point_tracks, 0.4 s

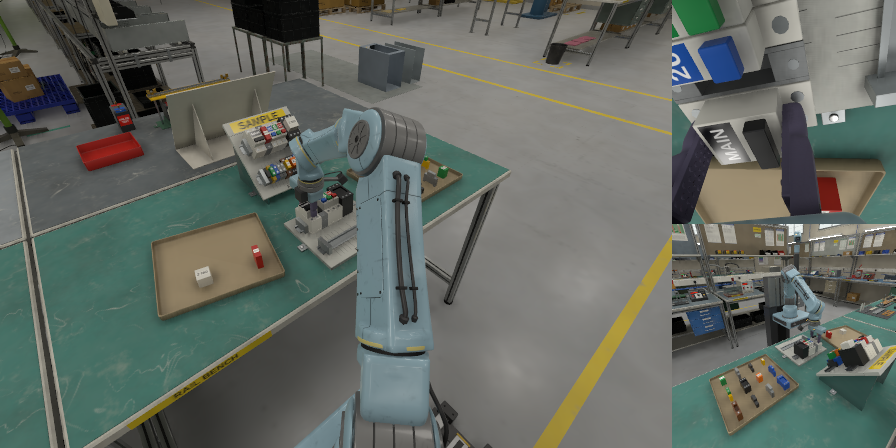R -66 -34 915, 0 74 67, 63 52 -58, 44. Base. Camera 653, 0 -75 -66
0: (309.5, 174.9, 0.834)
1: (305.0, 205.2, 0.933)
2: (318.4, 216.7, 0.896)
base: (0.000, 0.000, 0.000)

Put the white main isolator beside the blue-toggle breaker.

0: (309.1, 174.9, 0.836)
1: (303.5, 204.2, 0.939)
2: (320.1, 218.1, 0.892)
